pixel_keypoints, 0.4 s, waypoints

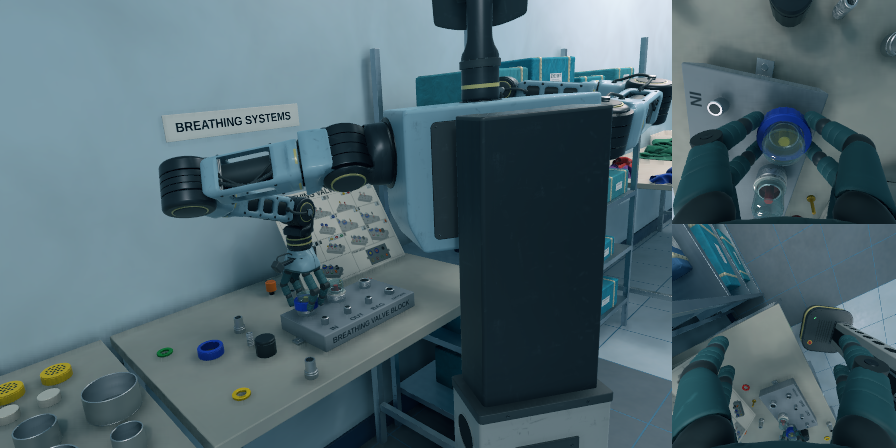R 444 -125 1233, 9 96 25, 27 22 -94, 112, tips 19 -66 131, 19 66 131, -19 66 131, -19 -66 131. L -72 183 1121, 9 96 25, -79 -9 61, 40, tips 19 28 131, 19 -28 131, -19 -29 131, -19 29 131. Base. Camera 525, -9 -96 -25

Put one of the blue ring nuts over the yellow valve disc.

R666359500i500500500 L466542503461612492480613513t500494499i500509498m500510498r500490498 B500500500
